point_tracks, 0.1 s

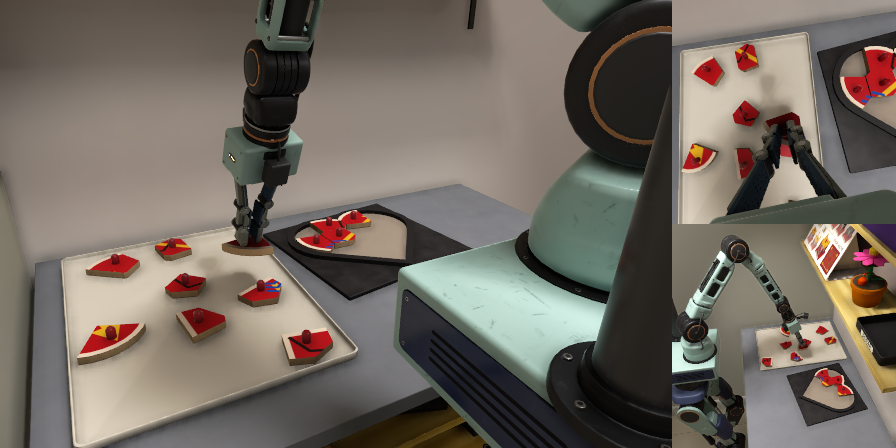R -140 11 793, -23 74 63, 79 -23 57, 12. Base. Camera 1227, 2 -91 -41
0: (258.4, 169.6, 0.718)
1: (239.4, 232.1, 0.784)
2: (257.0, 227.3, 0.802)
base: (0.000, 0.000, 0.000)

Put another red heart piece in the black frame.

0: (262.0, 165.2, 0.741)
1: (251.5, 223.4, 0.818)
2: (267.0, 221.3, 0.827)
